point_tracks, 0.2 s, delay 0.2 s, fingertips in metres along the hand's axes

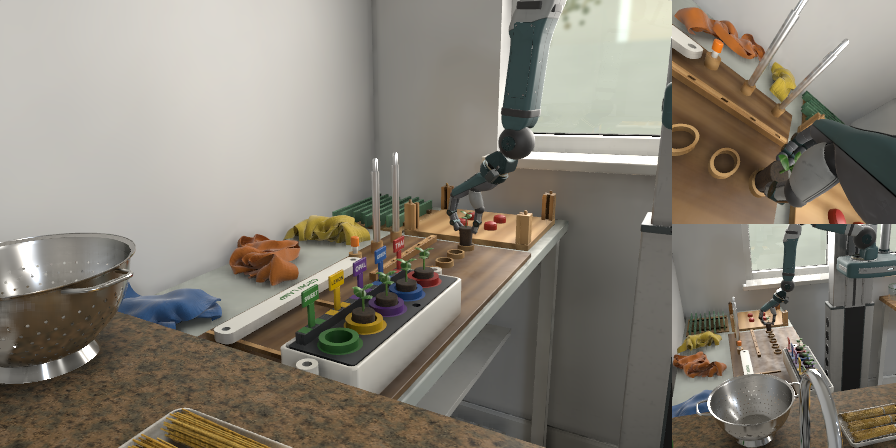R 312 6 1315, 4 97 26, -69 -16 70, 29, tips 15 25 125, 21 69 125, 4 68 126. Base. Camera 427, -4 -97 -26
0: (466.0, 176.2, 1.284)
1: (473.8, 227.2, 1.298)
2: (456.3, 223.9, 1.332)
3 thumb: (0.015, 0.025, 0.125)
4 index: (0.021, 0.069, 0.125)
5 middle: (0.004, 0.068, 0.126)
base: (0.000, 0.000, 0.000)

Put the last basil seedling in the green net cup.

0: (466.1, 171.2, 1.282)
1: (470.7, 221.8, 1.301)
2: (459.3, 219.8, 1.324)
3 thumb: (0.015, 0.032, 0.123)
4 index: (0.021, 0.066, 0.124)
5 middle: (0.004, 0.067, 0.125)
